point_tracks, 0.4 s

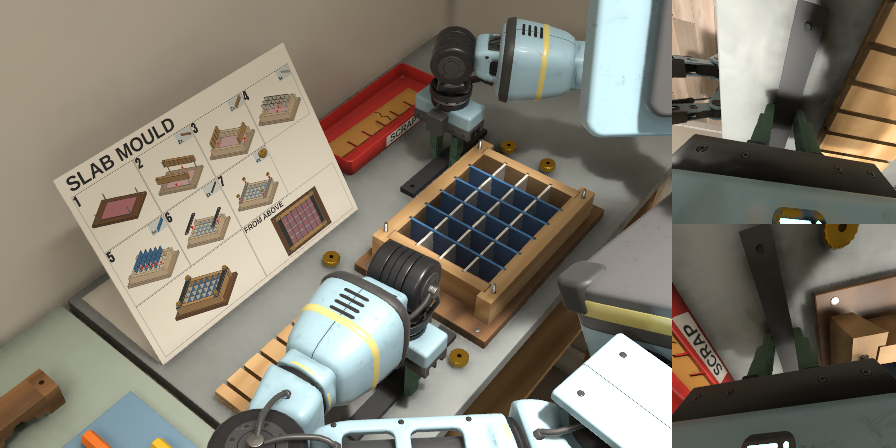R 193 -120 1482, 3 71 70, 76 44 -48, 27. L 88 211 1150, 3 71 70, -76 -44 49, 27. Base. Camera 971, -2 -71 -70
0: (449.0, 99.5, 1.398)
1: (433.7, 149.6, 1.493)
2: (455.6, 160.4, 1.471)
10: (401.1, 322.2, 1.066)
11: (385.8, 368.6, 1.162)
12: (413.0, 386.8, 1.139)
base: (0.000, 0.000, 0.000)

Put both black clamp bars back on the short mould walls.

0: (450.2, 85.3, 1.378)
1: (440.8, 140.0, 1.467)
2: (450.2, 144.6, 1.457)
10: (401.6, 308.0, 1.047)
11: (393.7, 361.4, 1.136)
12: (405.7, 369.3, 1.126)
